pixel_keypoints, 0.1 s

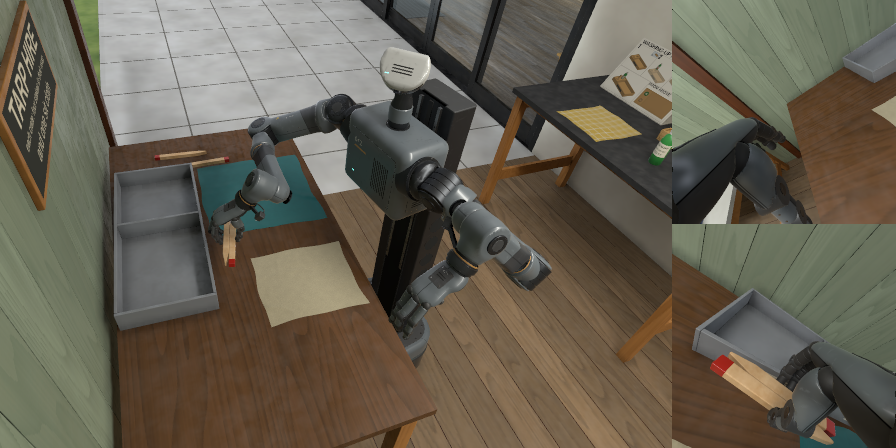R -327 43 1396, -7 72 69, -99 4 -15, 31, tips 17 20 124, 25 67 124, 6 68 124, -14 68 121. L 176 183 978, -7 72 69, 85 -32 42, 96, tips 17 13 122, 29 -106 123, 6 -107 125, -18 -107 121. Base. Camera 1129, 7 -72 -69

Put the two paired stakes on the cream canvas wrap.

R396495473406538474393540474t501517497i500492498m500496499r500497499 L593573500602611500560644500 B500500500
